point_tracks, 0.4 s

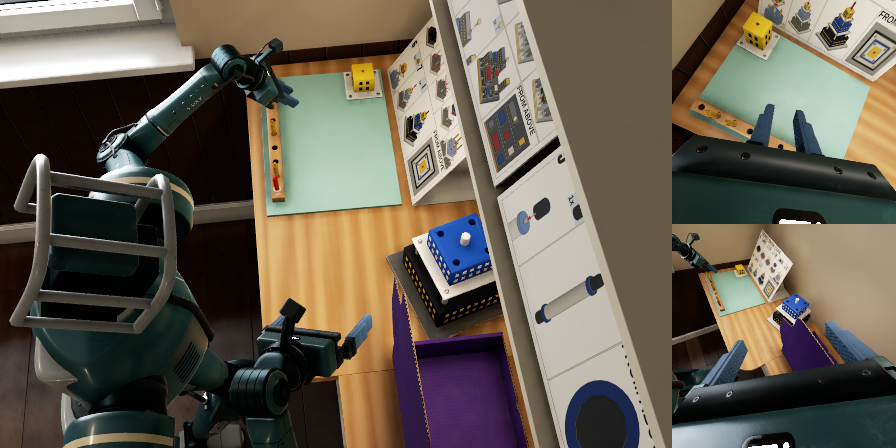R -11 143 1201, 42 -34 84, 90 5 -42, 110. L -107 -295 1861, 57 21 79, 37 80 -48, 28. Base. Camera 1623, -1 -51 -86
0: (290.8, 357.7, 1.100)
1: (289.6, 314.3, 1.229)
2: (368.0, 323.3, 1.173)
10: (255.2, 77.0, 1.766)
11: (292.4, 103.0, 1.850)
12: (285.3, 88.0, 1.873)
base: (0.000, 0.000, 0.000)

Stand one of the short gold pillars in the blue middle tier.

0: (290.8, 357.6, 1.100)
1: (289.6, 314.3, 1.229)
2: (368.0, 323.3, 1.173)
10: (230.1, 63.1, 1.826)
11: (266.8, 86.1, 1.914)
12: (258.0, 72.7, 1.936)
